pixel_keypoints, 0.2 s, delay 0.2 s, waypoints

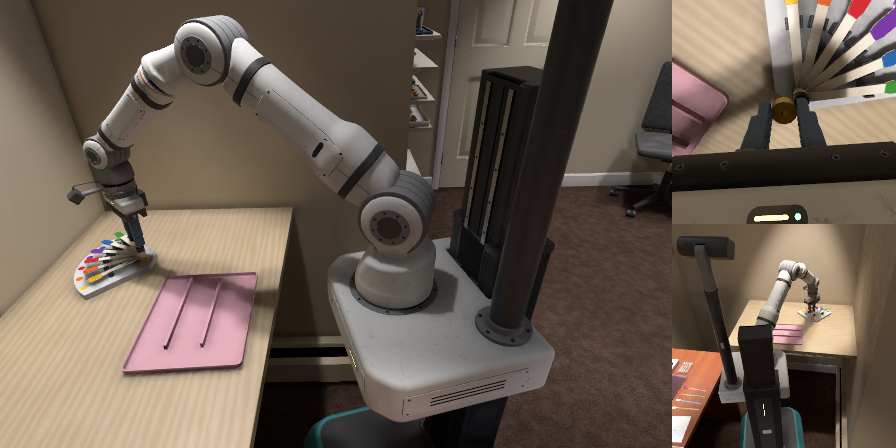R -480 35 983, 3 86 51, -72 -33 61, 25. Base. Camera 615, -2 -86 -51

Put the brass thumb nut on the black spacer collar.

R286454522303521530299517513 B500500500
